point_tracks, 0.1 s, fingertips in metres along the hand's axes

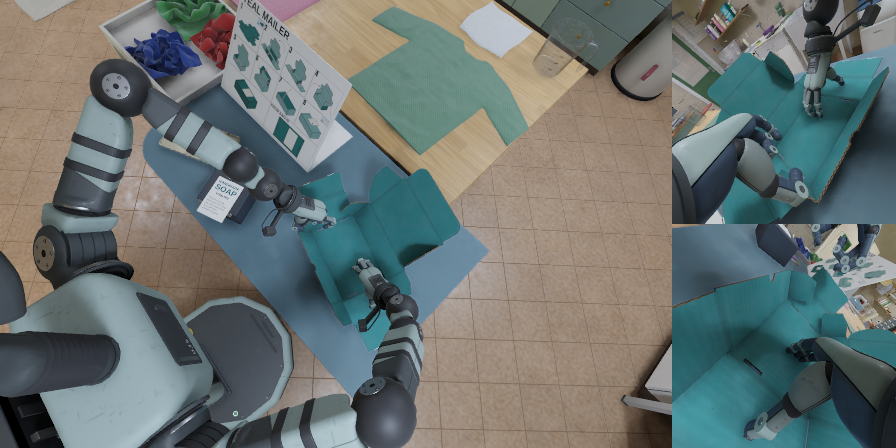R 72 168 950, -13 35 93, -37 -88 28, 81, tips 12 -17 99, 18 93 101, 1 98 98, -11 99 97. L -55 13 882, -2 52 85, -99 7 -7, 29, tips 13 -10 91, 13 -68 91, 5 -36 62, -9 -33 56. Base. Camera 1814, 6 -33 -94
0: (372.1, 275.6, 0.839)
1: (369.3, 302.8, 0.936)
2: (354.6, 267.9, 0.964)
3 thumb: (0.012, -0.017, 0.099)
4 index: (0.018, 0.093, 0.101)
5 middle: (0.001, 0.098, 0.098)
6 ring: (-0.011, 0.099, 0.097)
10: (311.3, 200.8, 0.780)
11: (303.0, 228.9, 0.880)
12: (322.7, 227.5, 0.884)
13 thumb: (0.013, -0.010, 0.091)
14 index: (0.013, -0.068, 0.091)
15 middle: (0.005, -0.036, 0.062)
16 ring: (-0.009, -0.033, 0.056)
base: (0.000, 0.000, 0.000)

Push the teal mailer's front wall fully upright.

0: (370.6, 277.8, 0.856)
1: (367.6, 305.8, 0.950)
2: (352.9, 271.7, 0.981)
3 thumb: (0.012, -0.013, 0.101)
4 index: (0.018, 0.094, 0.101)
5 middle: (0.003, 0.095, 0.101)
6 ring: (-0.010, 0.099, 0.097)
10: (310.8, 203.8, 0.781)
11: (302.9, 232.3, 0.881)
12: (322.3, 229.9, 0.886)
13 thumb: (0.013, -0.010, 0.090)
14 index: (0.013, -0.067, 0.092)
15 middle: (0.005, -0.036, 0.063)
16 ring: (-0.009, -0.034, 0.056)
